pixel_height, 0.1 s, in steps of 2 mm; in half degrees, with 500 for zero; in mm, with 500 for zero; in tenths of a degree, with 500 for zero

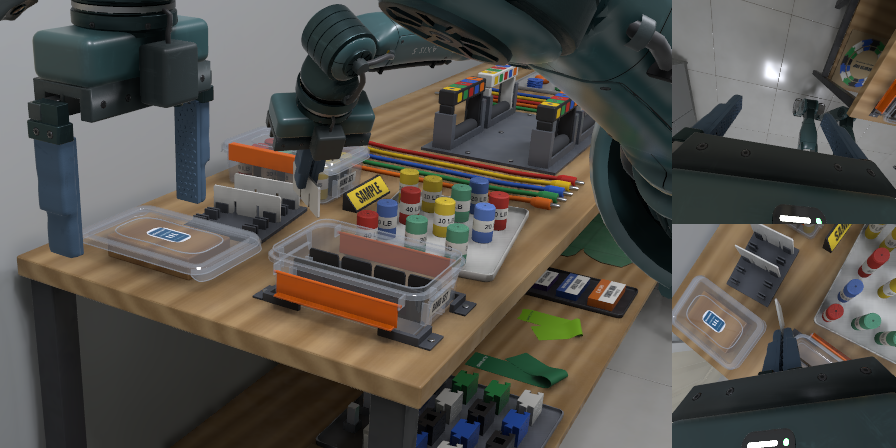R -22 342 1032, -15 86 49, 95 -1 31, 2. L -127 213 563, 0 100 0, 50 0 86, 110. Base. Camera 1213, 1 36 93, 100 -4 0

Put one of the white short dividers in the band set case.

R322182435500518500498 B500500500
